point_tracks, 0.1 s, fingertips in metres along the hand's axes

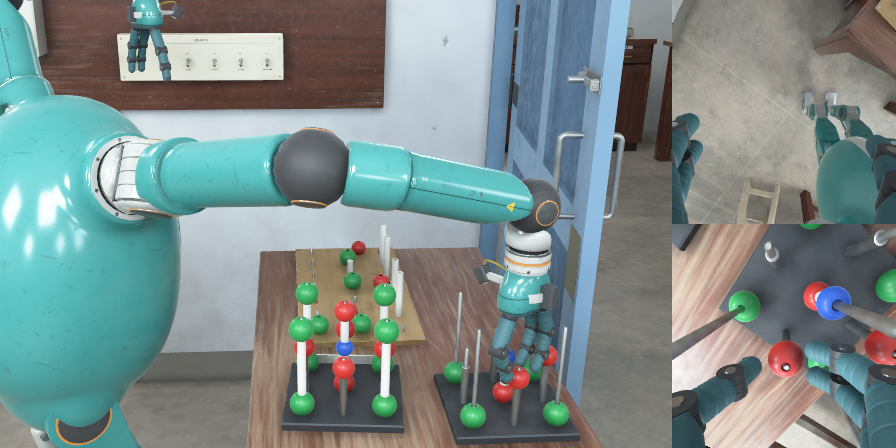R 253 197 1104, 0 94 33, 72 -23 65, 34, tips 0 -26 145, 12 24 147, -12 26 147. L -398 -332 1705, 0 94 34, 61 27 -74, 126, tips 0 75 145, 12 -74 147, -12 -74 147. Base. Camera 657, 1 -94 -34
0: (524.1, 285.4, 1.064)
1: (505.6, 371.3, 1.086)
2: (527.8, 357.8, 1.122)
3 thumb: (0.000, -0.026, 0.145)
4 index: (0.012, 0.024, 0.147)
5 middle: (-0.012, 0.026, 0.147)
10: (145.6, 11.0, 1.664)
11: (165.3, 73.0, 1.650)
12: (135.6, 64.5, 1.759)
13 thumb: (0.000, 0.075, 0.145)
14 index: (0.012, -0.074, 0.147)
15 middle: (-0.012, -0.074, 0.147)
base: (0.000, 0.000, 0.000)

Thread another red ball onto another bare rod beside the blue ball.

0: (526.0, 257.5, 1.052)
1: (504.8, 346.2, 1.070)
2: (531.9, 330.8, 1.113)
3 thumb: (0.000, -0.031, 0.145)
4 index: (0.012, 0.031, 0.147)
5 middle: (-0.012, 0.032, 0.147)
10: (145.5, 11.0, 1.664)
11: (165.2, 72.9, 1.650)
12: (135.5, 64.5, 1.759)
